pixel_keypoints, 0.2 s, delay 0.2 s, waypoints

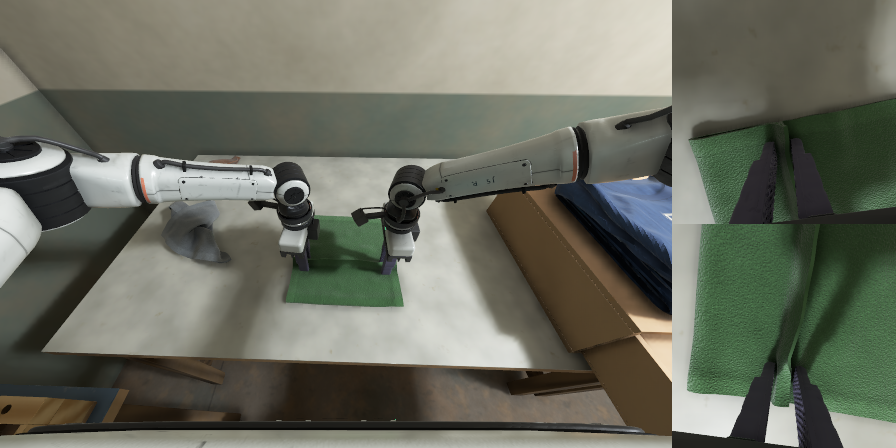R 129 107 585, 0 66 75, 2 -75 66, 21. L -81 101 589, 0 66 75, 12 -74 66, 17. Base. Head 0 49. Camera 1332, 0 -66 -75

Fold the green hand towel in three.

R557513507549568501547545510 L464509505471542509467564499 B500500500 E500499
